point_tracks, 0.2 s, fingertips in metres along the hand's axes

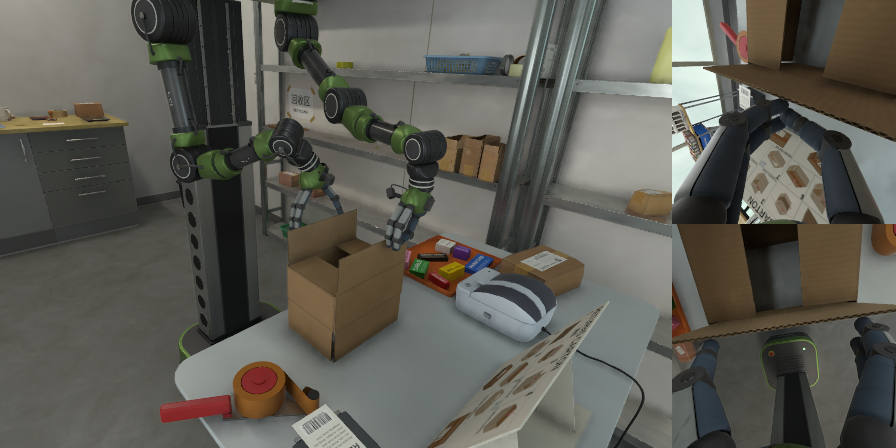R -46 -12 1026, 10 97 24, -75 23 -62, 126, tips 0 -82 141, 12 81 142, -12 81 143. L 142 47 901, -45 89 -8, 55 34 76, 0, tips 0 5 145, 12 -4 147, -12 -4 146. Base. Camera 666, 4 -92 -39
0: (313.1, 174.8, 0.998)
1: (338.1, 213.1, 1.071)
2: (296.2, 224.9, 0.981)
3 thumb: (0.000, -0.082, 0.141)
4 index: (0.012, 0.081, 0.142)
5 middle: (-0.012, 0.081, 0.143)
10: (416.1, 198.2, 0.911)
11: (396.2, 243.8, 0.909)
12: (392.6, 241.2, 0.894)
13 thumb: (0.000, 0.005, 0.145)
14 index: (0.012, -0.004, 0.147)
15 middle: (-0.012, -0.004, 0.146)
base: (0.000, 0.000, 0.000)

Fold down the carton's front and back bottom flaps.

0: (323.0, 182.5, 0.981)
1: (347.6, 220.7, 1.055)
2: (305.9, 233.5, 0.964)
10: (402.8, 199.5, 0.937)
11: (383.1, 243.7, 0.937)
12: (379.4, 241.2, 0.921)
13 thumb: (0.000, 0.003, 0.144)
14 index: (0.012, -0.002, 0.146)
15 middle: (-0.012, -0.002, 0.146)
